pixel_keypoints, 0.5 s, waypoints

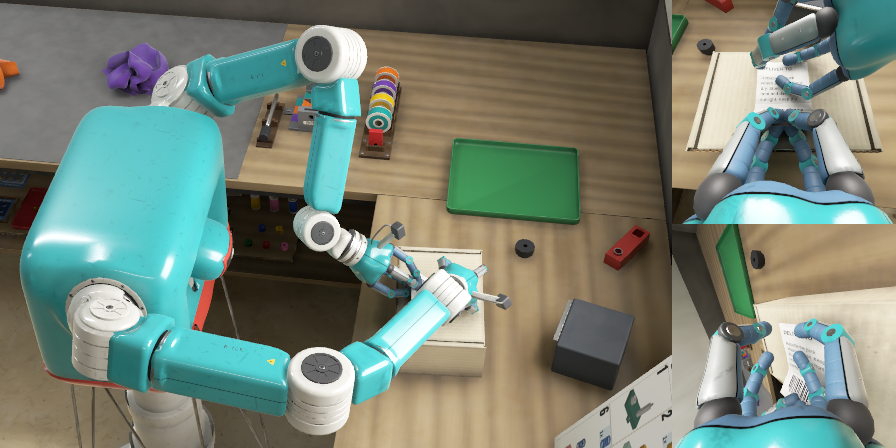R 221 105 1830, 25 -5 97, -80 54 24, 38, tips 0 -27 123, 24 0 122, 0 25 123, -26 0 123. L 137 107 1830, 79 47 38, 38 11 -92, 3, tips 0 8 123, 7 0 124, 0 -8 123, -7 0 123. Base. Camera 1454, -1 -72 -69

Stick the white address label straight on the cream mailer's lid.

R613601502639575501608604502t500500500i511500503m500509502r500500500 L523542500583593490568584509t500518500i521500499m500479499r475500499 B500500500
